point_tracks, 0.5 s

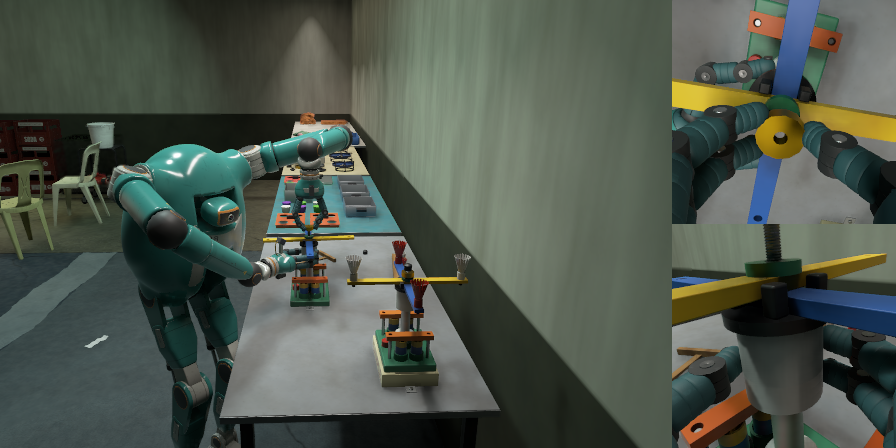R -87 92 1627, 67 -21 71, 74 20 -64, 42, tips 0 -31 145, 12 28 146, -12 28 147. L -82 3 1608, -2 96 28, 97 -5 22, 19, tips 0 18 145, 12 -17 147, -12 -19 146. Base. Camera 1506, 1 -96 -29
0: (278.7, 262.6, 1.542)
1: (300.2, 250.1, 1.647)
2: (314.3, 254.8, 1.608)
3: (0.000, -0.031, 0.145)
4: (0.012, 0.028, 0.146)
5: (-0.012, 0.028, 0.147)
10: (308.6, 186.2, 1.575)
11: (314.8, 223.8, 1.613)
12: (302.3, 224.4, 1.604)
13: (0.000, 0.018, 0.145)
14: (0.012, -0.017, 0.147)
15: (-0.012, -0.019, 0.146)
base: (0.000, 0.000, 0.000)

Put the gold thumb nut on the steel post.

0: (278.6, 262.6, 1.542)
1: (301.7, 250.6, 1.643)
2: (312.6, 254.3, 1.612)
3: (0.000, -0.018, 0.142)
4: (0.012, 0.017, 0.144)
5: (-0.012, 0.019, 0.145)
10: (308.2, 190.9, 1.581)
11: (311.9, 228.4, 1.617)
12: (304.5, 229.1, 1.608)
13: (0.000, 0.005, 0.140)
14: (0.012, -0.006, 0.143)
15: (-0.012, -0.007, 0.142)
